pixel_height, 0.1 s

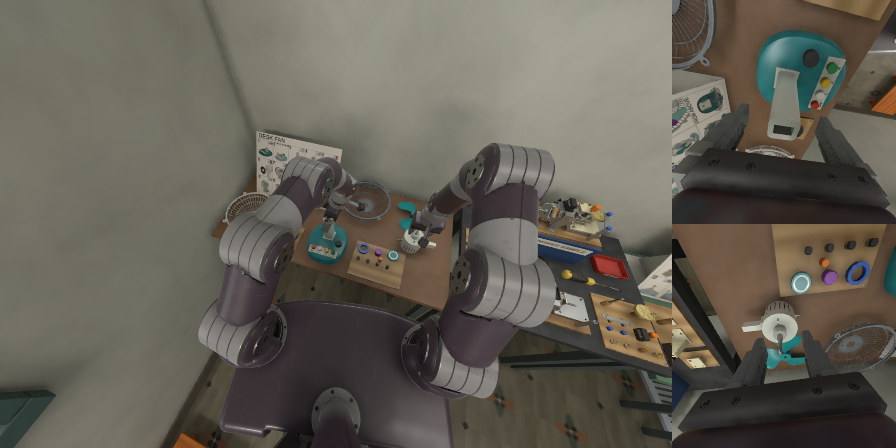R 303 702 425, 5 98 20, -97 0 24, 50. L -27 740 508, -25 97 7, -31 -1 -95, 94. Base. Camera 901, 0 84 55, 100 0 0

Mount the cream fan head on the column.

R420227191493503502500 L329215185500498499500
